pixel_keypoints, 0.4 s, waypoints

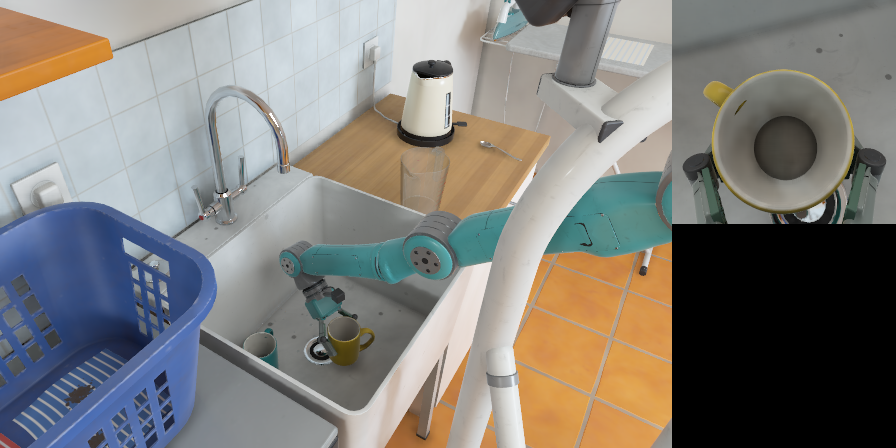R 23 288 1271, 49 87 1, -74 42 -53, 76. Camera 1086, 0 -78 -62

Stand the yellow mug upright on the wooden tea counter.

R479577503507645478472656504
